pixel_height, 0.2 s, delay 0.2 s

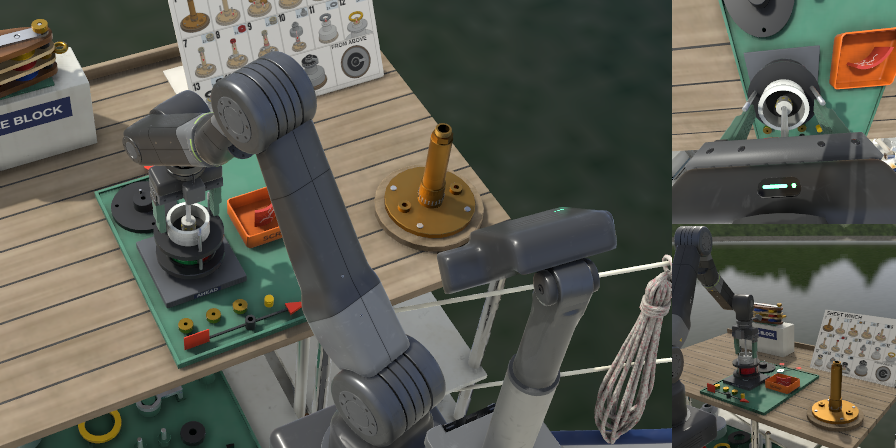R -157 1438 1242, 0 100 0, 89 0 45, 85. Base. Camera 1580, 5 76 65, 100 -6 0

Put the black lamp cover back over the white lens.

R186206164500500500500 B500500500
